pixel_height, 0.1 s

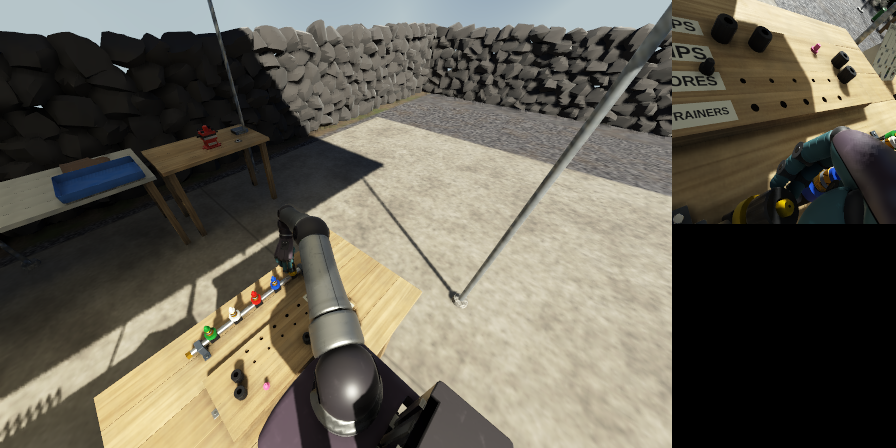R -200 815 611, 0 100 0, -9 0 -100, 31, tips 15 23 124, 23 69 125, 6 69 125, -10 40 66, -21 39 60. Base. Camera 886, 0 68 74, 100 0 0

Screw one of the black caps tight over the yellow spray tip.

R290265071500537500494t500501500i500498500m500495500r500500500l500500500 B500500500
